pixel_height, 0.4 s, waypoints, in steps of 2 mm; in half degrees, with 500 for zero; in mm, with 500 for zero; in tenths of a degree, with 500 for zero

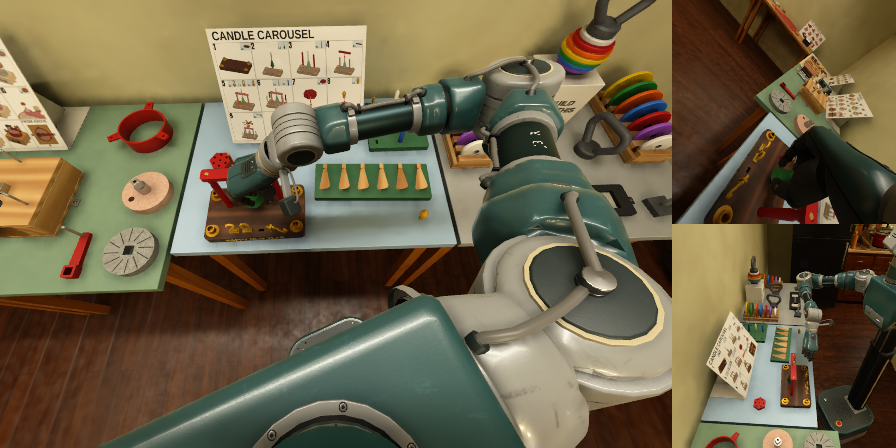R -167 497 280, -3 99 12, -99 -2 -10, 8, tips 15 31 124, 16 64 126, 7 44 74, -10 41 66, -22 39 60. Base. Camera 1499, 0 91 41, 100 0 0

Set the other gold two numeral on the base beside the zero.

R264201501469563505499t500499500i500501500m500500500r500500500l500500500 B500500500
